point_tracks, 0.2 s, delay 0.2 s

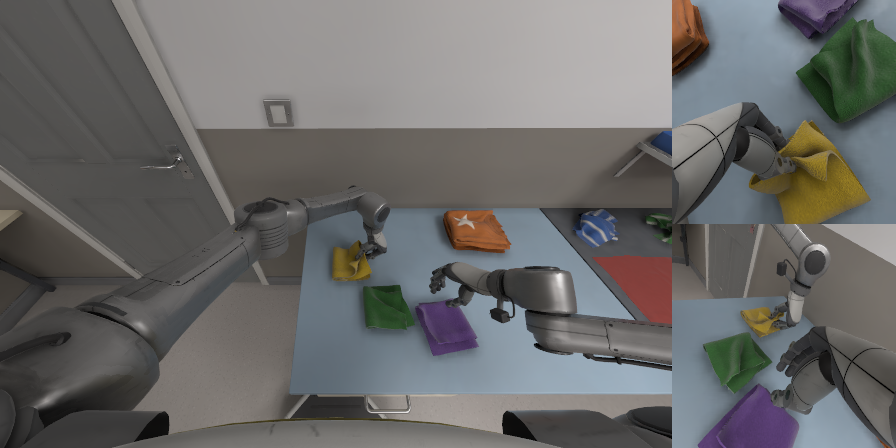R 291 195 609, -12 71 70, -47 -66 59, 30, tips 15 28 134, 25 73 135, 6 74 135, -12 75 132. L 95 121 817, -54 58 61, -84 -33 -43, 2, tips 16 -36 136, 25 -54 136, 8 -56 137, -11 -52 132. Base. Head 0 48. Camera 1498, 0 -67 -75
0: (465.2, 269.9, 0.526)
1: (449.0, 302.5, 0.595)
2: (435.3, 287.1, 0.624)
3: (0.015, 0.028, 0.134)
4: (0.025, 0.073, 0.135)
5: (0.006, 0.074, 0.135)
6: (-0.012, 0.075, 0.132)
10: (383.1, 238.6, 0.743)
11: (358.5, 255.4, 0.812)
12: (363.4, 257.1, 0.821)
13: (0.016, -0.036, 0.136)
14: (0.025, -0.054, 0.136)
15: (0.008, -0.056, 0.137)
16: (-0.011, -0.052, 0.132)
base: (0.000, 0.000, 0.000)
head: (-0.001, 0.837)

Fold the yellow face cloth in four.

0: (465.2, 269.9, 0.526)
1: (449.0, 302.6, 0.595)
2: (435.3, 287.1, 0.624)
3: (0.015, 0.028, 0.133)
6: (-0.012, 0.074, 0.132)
10: (383.8, 240.1, 0.749)
11: (359.2, 256.8, 0.816)
12: (363.4, 258.2, 0.825)
13: (0.020, -0.065, 0.126)
14: (0.022, -0.041, 0.130)
15: (0.006, -0.046, 0.132)
16: (-0.011, -0.051, 0.132)
